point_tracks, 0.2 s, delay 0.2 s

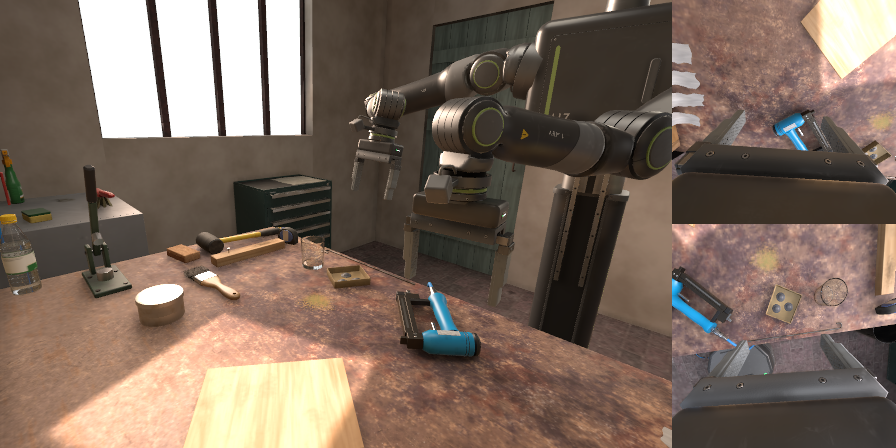R 89 -85 862, -18 96 19, -65 -27 71, 104. L 159 80 477, -1 96 29, -76 -20 62, 110. Camera 398, 2 -96 -29
0: (380.2, 141.3, 0.838)
1: (389.0, 194.4, 0.818)
2: (353.2, 184.6, 0.906)
10: (458.4, 196.2, 0.442)
11: (407.0, 267.4, 0.517)
12: (497.4, 295.5, 0.437)

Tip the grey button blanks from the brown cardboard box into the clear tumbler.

0: (387.3, 171.4, 0.855)
1: (383.4, 222.9, 0.819)
2: (354.7, 208.5, 0.918)
10: (459.6, 196.6, 0.441)
11: (407.7, 267.8, 0.516)
12: (498.5, 296.2, 0.436)
